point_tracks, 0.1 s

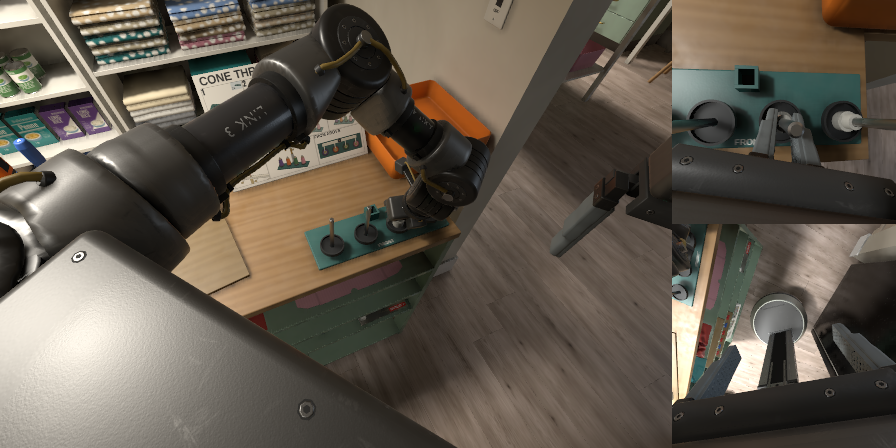R 272 42 284, 0 58 81, 87 40 -28, 110. L 155 -24 752, -7 13 99, 99 -14 9, 17. Base. Head 29 54. Camera 1524, 0 -58 -81
0: (788.8, 175.5, 0.187)
1: (556.5, 239.1, 0.303)
2: (720.4, 302.1, 0.266)
10: (415.9, 203.4, 0.634)
11: (406.8, 212.1, 0.754)
12: (392.1, 214.2, 0.751)
base: (0.000, 0.000, 0.000)
head: (0.511, 0.946)

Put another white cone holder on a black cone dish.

0: (788.6, 175.6, 0.187)
1: (556.5, 239.1, 0.303)
2: (720.3, 302.0, 0.266)
10: (415.9, 203.4, 0.634)
11: (409.4, 211.8, 0.755)
12: (389.5, 214.6, 0.750)
base: (0.000, 0.000, -0.001)
